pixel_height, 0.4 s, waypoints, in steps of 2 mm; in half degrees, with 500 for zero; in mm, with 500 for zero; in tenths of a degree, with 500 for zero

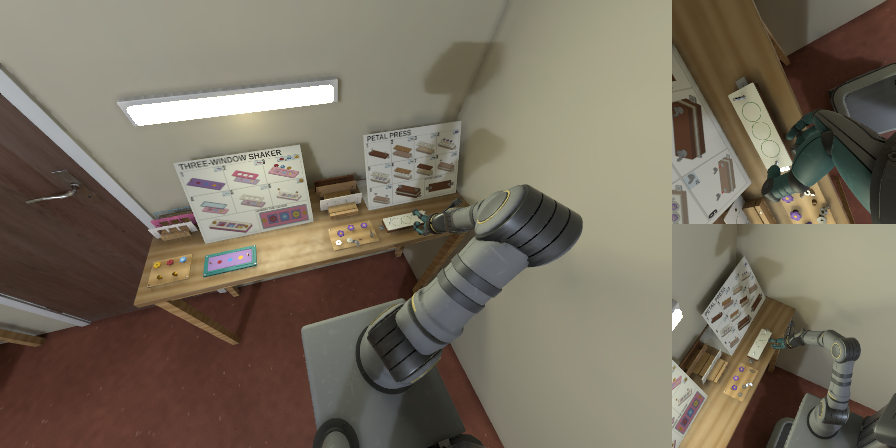R 279 630 515, -46 33 82, 26 94 -23, 28, tips 13 12 91, 13 67 91, 5 37 63. Base. Camera 1542, 0 79 62, 100 0 0

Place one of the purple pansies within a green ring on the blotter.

R408217457511466480495t500502499i500498500m500499500 B500500500
